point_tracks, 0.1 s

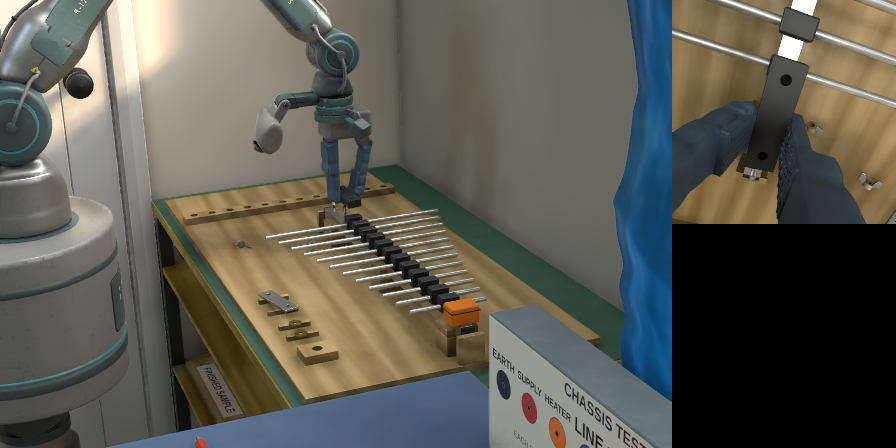R 3 -52 1938, 4 94 33, -94 15 -31, 22. Base. Camera 707, -5 -94 -33
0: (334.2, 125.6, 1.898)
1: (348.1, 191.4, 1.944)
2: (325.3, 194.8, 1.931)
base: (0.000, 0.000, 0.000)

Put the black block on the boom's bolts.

0: (333.7, 125.2, 1.902)
1: (344.6, 191.3, 1.947)
2: (327.4, 193.7, 1.937)
